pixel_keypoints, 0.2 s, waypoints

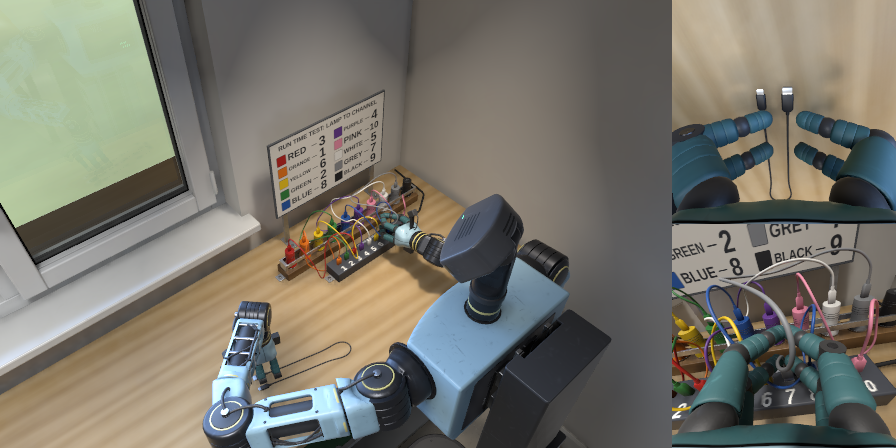R 150 -6 1712, -62 -39 68, 79 -31 53, 0, tips 19 -4 131, 19 6 132, -19 8 131, -19 -8 132. L -181 366 1419, 1 71 70, -39 -64 66, 20, tips 19 18 109, 19 -18 109, -19 -18 109, -19 18 110. Base. Camera 1294, -2 -71 -70

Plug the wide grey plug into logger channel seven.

R575522503544500502551496504t500513494i500479489m500481491r500518491 L423673500t500500500i500500500m500499500r500499500 B500500500
